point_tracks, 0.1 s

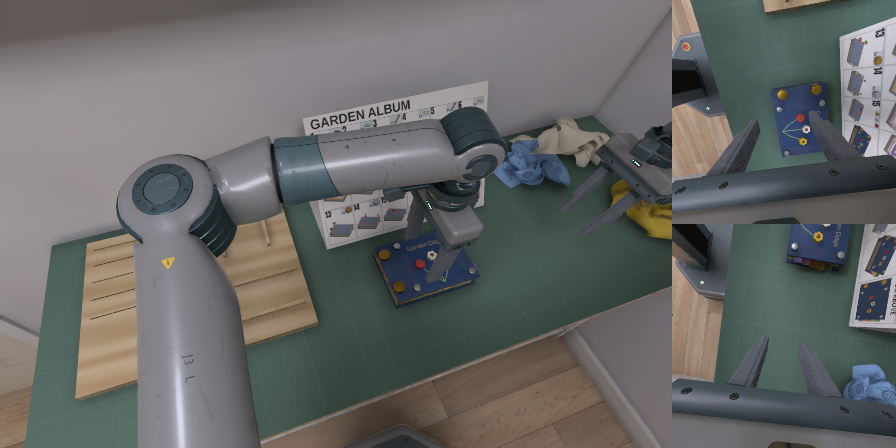R 491 -11 727, -26 62 74, -32 -78 54, 50. L 156 53 642, -1 57 82, -31 -78 54, 80. Base. Camera 1522, 1 -57 -82
0: (627.8, 174.8, 0.638)
1: (588.9, 231.0, 0.708)
2: (565.4, 204.5, 0.746)
10: (438.3, 213.0, 0.543)
11: (410.1, 230.4, 0.669)
12: (434.6, 276.9, 0.615)
base: (0.000, 0.000, 0.000)

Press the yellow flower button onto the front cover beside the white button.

0: (627.8, 174.8, 0.638)
1: (588.9, 230.9, 0.709)
2: (565.4, 204.5, 0.746)
10: (437.9, 212.6, 0.543)
11: (409.6, 230.6, 0.668)
12: (434.2, 277.0, 0.614)
